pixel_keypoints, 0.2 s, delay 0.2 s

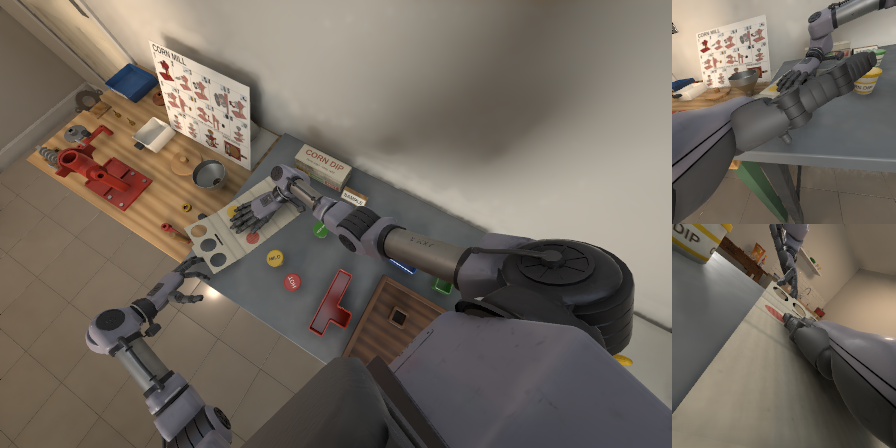R -275 -6 840, -36 46 82, -79 32 -52, 30, tips 55 104 74, 30 143 97, 5 154 102, -20 145 97, -44 122 85. L -419 192 705, 44 21 87, -7 98 -20, 54, tips 122 -26 45, 22 -65 126, 5 -126 121, -19 -134 108, -43 -116 93. Base. Camera 1585, 0 -31 -95

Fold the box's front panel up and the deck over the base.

R431474510434495507424500519t501500500i498489511m500488512r500499502l500500500 L334594468370600497371560482t500500501i500500500m500495498r500500500l500499499 B500500500
